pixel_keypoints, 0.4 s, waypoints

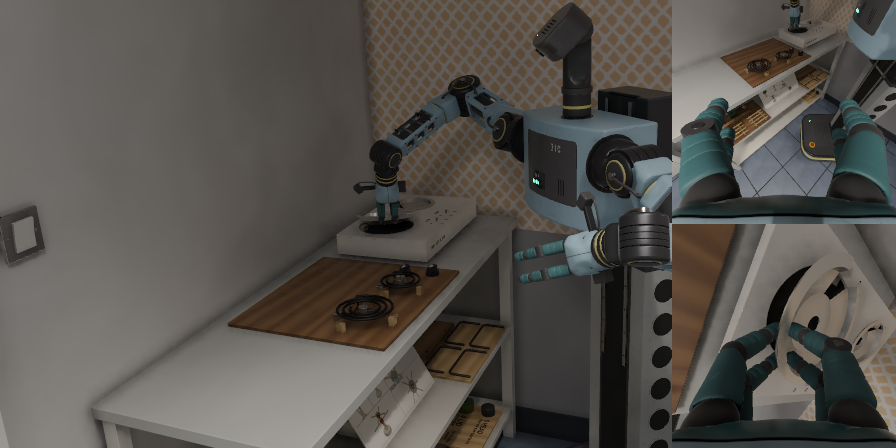R 147 -21 2224, 6 74 67, -7 -67 74, 0, tips 19 -7 131, 19 9 132, -19 8 131, -19 -8 130. L 368 60 1285, -27 18 95, 94 -16 30, 112, tips 19 66 131, 19 -66 131, -19 -66 131, -19 66 131. Base. Camera 775, -9 -95 -30

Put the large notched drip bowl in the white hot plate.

R549453504550504504549497504t500503499i500492497m500494497r500503499 L762537500753543500685563500 B500500500
